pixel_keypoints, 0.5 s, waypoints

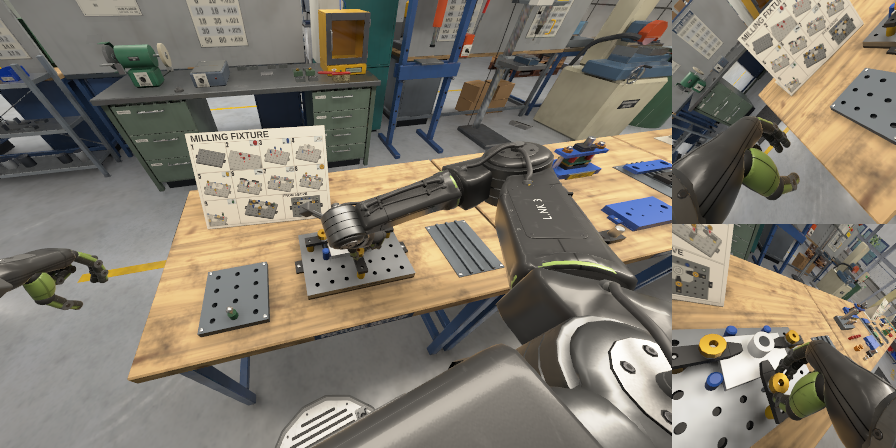R 61 70 610, 1 69 73, 57 -60 56, 22, tips 12 28 124, 25 66 125, 7 65 125, -10 43 56, -22 42 51. L -489 129 452, 0 70 72, -4 72 -70, 39, tips 15 -20 124, 24 -74 125, 6 -74 125, -10 -40 66, -21 -39 59. Base. Head -23 46. Camera 578, 0 -69 -72

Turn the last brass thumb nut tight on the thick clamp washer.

R525490502519542509525532495t513534485i496480493m499485493r500500500l501499500 L193541501t500500500m499500500l500500500 B500500500
